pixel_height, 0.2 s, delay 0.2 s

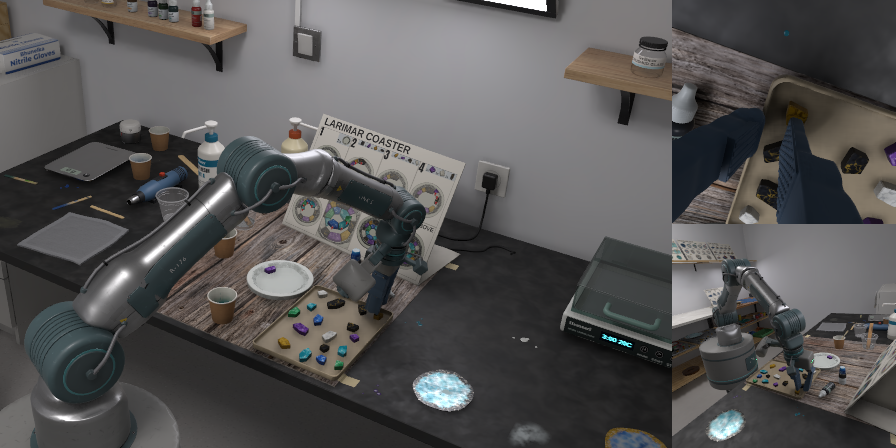R 137 1006 1451, -14 99 7, -46 -1 -89, 17. Base. Camera 1034, 3 49 87, 100 -5 0

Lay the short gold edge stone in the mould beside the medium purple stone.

R371307025500500500500 B500500500
